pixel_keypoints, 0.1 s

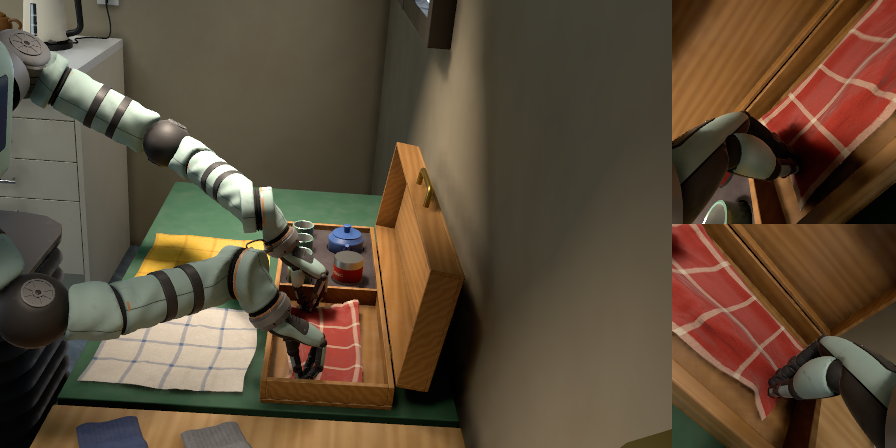R -52 233 1161, -7 91 40, 100 6 3, 0, tips 13 35 106, 18 43 106, 3 40 106. L -52 148 1358, -8 91 40, -100 -7 -3, 0, tips 13 -34 105, 18 -42 106, 3 -42 105. Base. Camera 1483, 8 -91 -40

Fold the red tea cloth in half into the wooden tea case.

R468624501456724501469725501t502521492i498487494m501493496 L474533501463621501474622501t501491498i500505499m500502499 B500500500
